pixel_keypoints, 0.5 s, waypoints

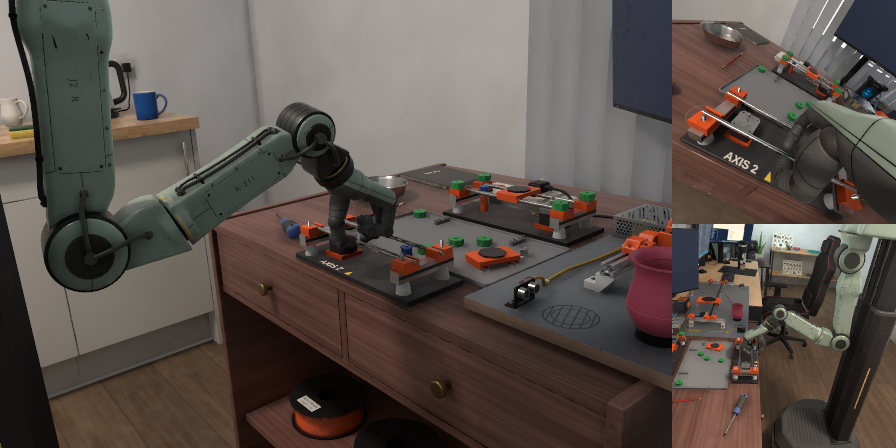R 40 39 1071, -2 91 41, 82 -22 53, 3, tips 22 40 128, 24 72 131, 8 52 86, -13 48 76. Base. Camera 412, -6 -95 -30

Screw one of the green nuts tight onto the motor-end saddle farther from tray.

R524423496515524495528518498t500500500i500500500m499501503r500500502 B500500500
